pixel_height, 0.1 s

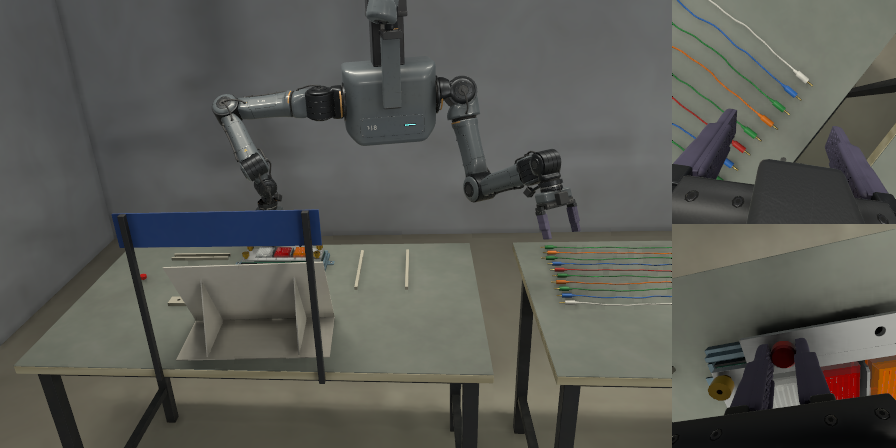R -294 894 1917, 0 100 0, 99 0 -13, 25. L 607 771 1582, 16 91 -39, -93 0 -37, 94. Base. Camera 958, -3 40 91, 100 7 0

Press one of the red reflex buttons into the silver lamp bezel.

R272241059500500500491 L560230187 B500500500
